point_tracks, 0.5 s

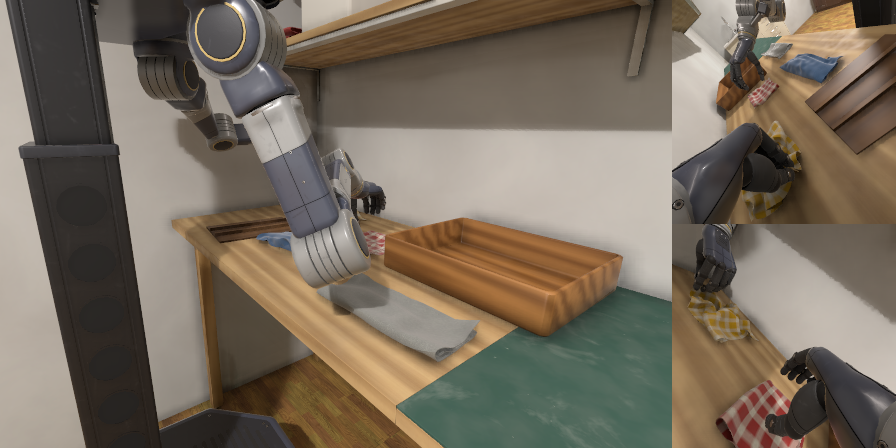R 72 -18 961, 17 81 56, 46 -57 68, 60, tips 15 9 124, 21 84 125, 4 84 125, -13 85 121, -27 87 109. L -89 -81 1242, 0 96 26, -46 -24 85, 0, tips 14 -38 126, 20 -51 126, 3 -48 126, -13 -47 122, -28 -49 109. Base. Camera 1070, 1 -96 -27
0: (355.8, 176.7, 0.893)
1: (355.7, 224.8, 0.934)
2: (367.9, 208.1, 0.988)
3: (0.015, 0.009, 0.124)
4: (0.021, 0.084, 0.125)
5: (0.004, 0.084, 0.125)
6: (-0.013, 0.085, 0.121)
7: (-0.027, 0.087, 0.109)
10: (308.8, 164.6, 1.211)
11: (308.1, 199.0, 1.251)
12: (310.5, 200.1, 1.234)
13: (0.014, -0.038, 0.126)
14: (0.020, -0.051, 0.126)
15: (0.003, -0.048, 0.126)
16: (-0.013, -0.047, 0.122)
17: (-0.028, -0.049, 0.109)
base: (0.000, 0.000, 0.000)

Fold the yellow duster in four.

0: (355.8, 176.6, 0.893)
1: (355.7, 224.8, 0.934)
2: (367.9, 208.1, 0.988)
10: (309.0, 162.0, 1.209)
11: (308.3, 196.6, 1.249)
12: (310.7, 197.6, 1.232)
13: (0.017, -0.056, 0.120)
14: (0.020, -0.041, 0.122)
15: (0.004, -0.043, 0.124)
17: (-0.028, -0.050, 0.109)
